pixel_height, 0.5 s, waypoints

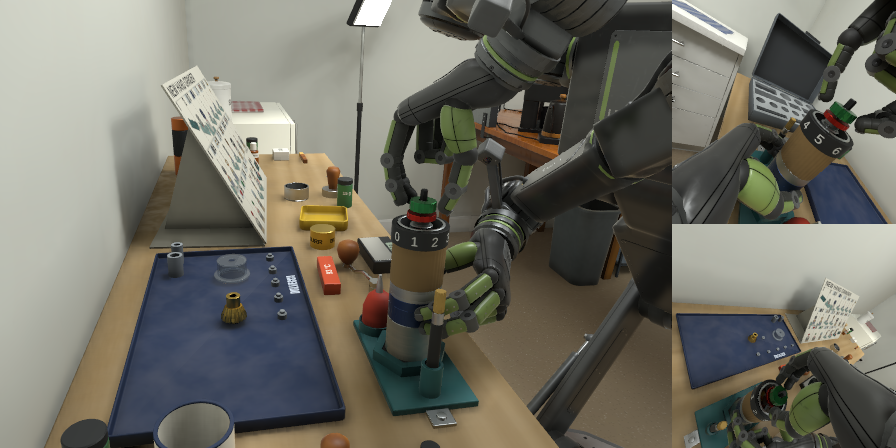R 94 154 499, -1 100 -1, -75 0 66, 31, tips 14 24 124, 24 70 125, 7 70 125, -10 40 66, -22 39 59. L 96 277 501, -88 38 -26, -29 0 96, 47, tips 16 -15 124, 25 -77 126, 6 -78 125, -10 -42 56, -22 -42 51. Base. Camera 350, 1 35 94, 100 -3 0

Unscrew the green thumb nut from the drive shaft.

R424195196500500500476t501509499i499492499m500491499r500500499l500500500 L416304071500500500485t501469492i498517497m500517495r500500500l501501501
